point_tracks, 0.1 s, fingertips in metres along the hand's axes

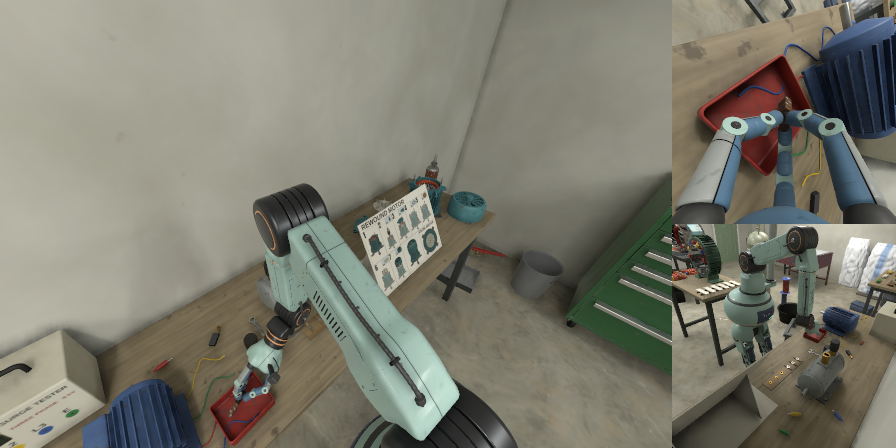R -241 442 687, -51 86 -5, -86 -50 3, 6, tips 0 -10 146, 8 6 146, -11 8 146. Base. Camera 826, 0 -78 -62
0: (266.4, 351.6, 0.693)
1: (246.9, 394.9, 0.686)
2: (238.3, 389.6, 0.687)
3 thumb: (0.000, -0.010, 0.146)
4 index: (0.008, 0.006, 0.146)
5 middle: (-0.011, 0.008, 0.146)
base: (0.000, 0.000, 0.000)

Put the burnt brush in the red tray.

0: (266.4, 351.5, 0.693)
1: (245.8, 394.3, 0.686)
2: (239.3, 390.3, 0.687)
3 thumb: (0.000, -0.007, 0.145)
4 index: (0.005, 0.005, 0.145)
5 middle: (-0.007, 0.006, 0.144)
